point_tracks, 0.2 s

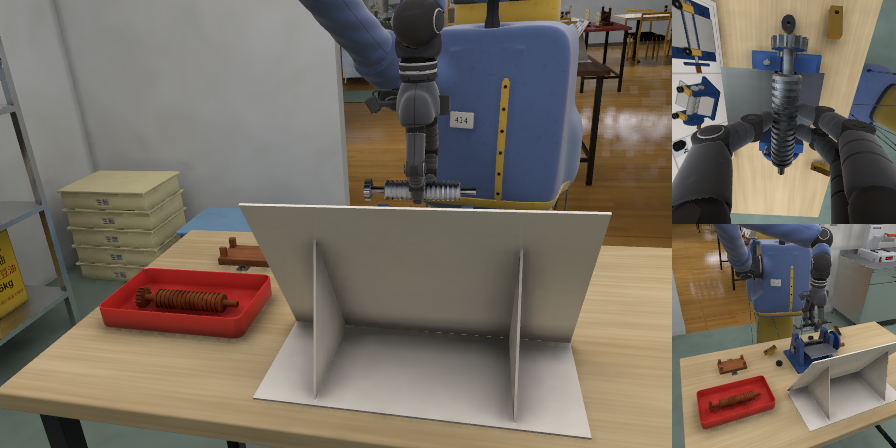R 142 -64 945, 7 93 37, 24 -37 89, 28, tips 0 -25 176, 15 25 177, -15 25 177. Camera 492, -7 -92 -38
0: (417.6, 114.7, 0.901)
1: (416.8, 189.7, 0.924)
2: (419.9, 180.9, 0.966)
3: (0.000, -0.025, 0.176)
4: (0.015, 0.025, 0.177)
5: (-0.015, 0.025, 0.177)

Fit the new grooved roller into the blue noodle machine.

0: (417.9, 115.4, 0.901)
1: (417.5, 188.9, 0.931)
2: (419.6, 182.8, 0.960)
3: (0.000, -0.001, 0.165)
4: (0.015, 0.007, 0.171)
5: (-0.015, 0.007, 0.171)
